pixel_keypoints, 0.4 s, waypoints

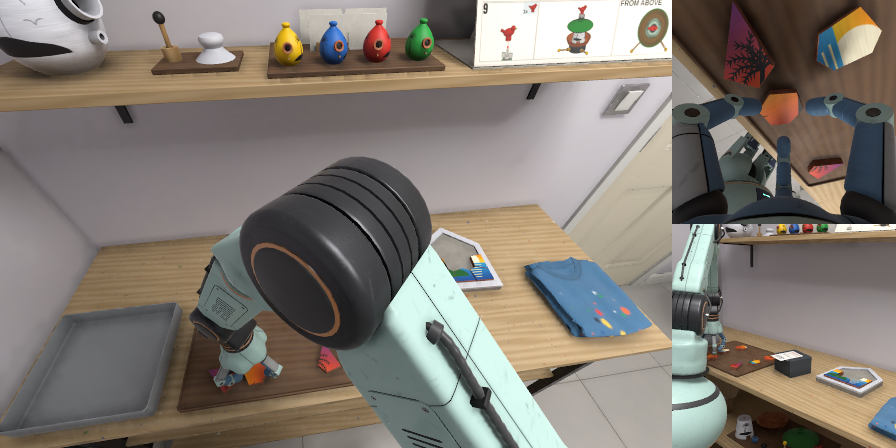R -185 321 637, 0 71 70, 77 -45 45, 54, tips 0 -35 137, 30 17 136, -31 17 136. Base. Head -8 45. Camera 717, 0 -71 -71

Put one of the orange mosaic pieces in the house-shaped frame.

R407684527404734521435698525t500500500i500500501m500500500 B500500500
